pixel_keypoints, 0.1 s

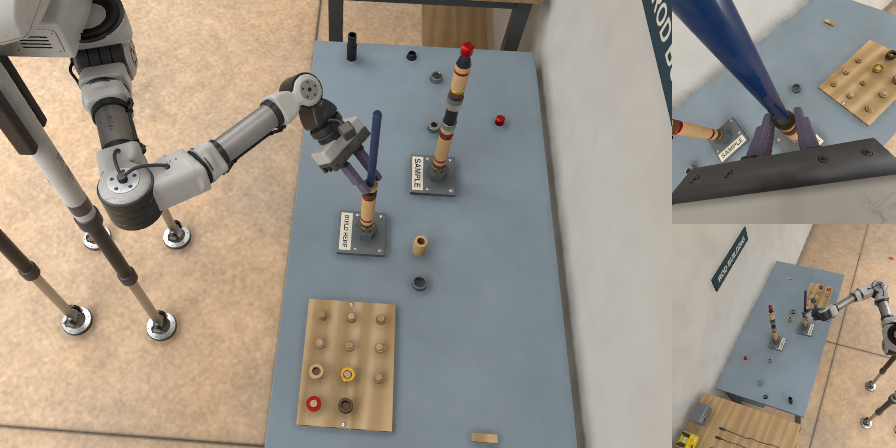R 67 -84 1261, 59 72 37, -60 70 -39, 28. Base. Camera 1267, 0 -49 -87

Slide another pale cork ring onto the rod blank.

R497371507541423509522456504 B500500500
